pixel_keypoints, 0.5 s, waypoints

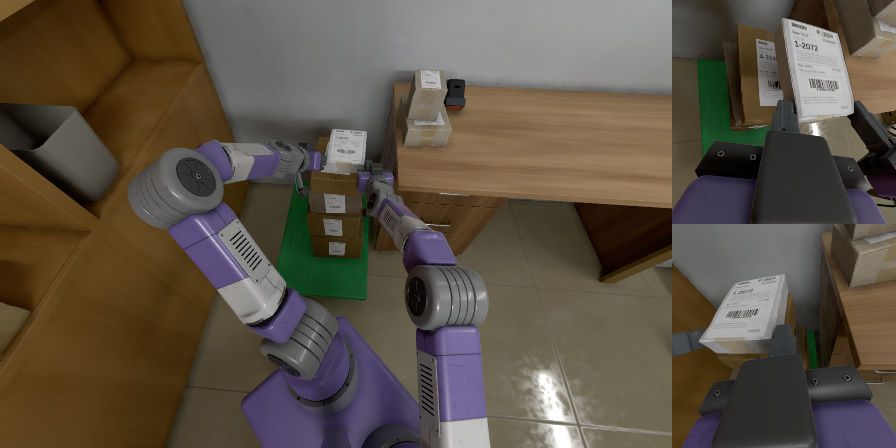R 99 -179 859, -9 -60 79, 100 -2 9, 0. L -42 -196 868, 44 -18 88, 89 16 -42, 0. Camera 1443, 0 -54 -84

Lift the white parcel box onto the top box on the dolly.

R526439508516411506522411506 L453402506480404503472403508
